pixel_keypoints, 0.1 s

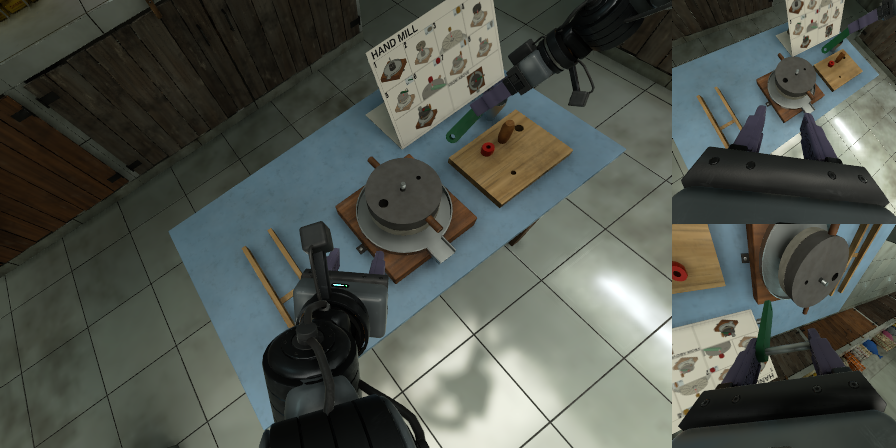R 303 -249 664, -51 29 81, -61 54 -58, 65. L 28 52 444, 21 -33 92, 98 5 -21, 50. Base. Camera 867, -18 -40 -90

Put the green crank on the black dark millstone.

R702258535643314509633319499 L501632501
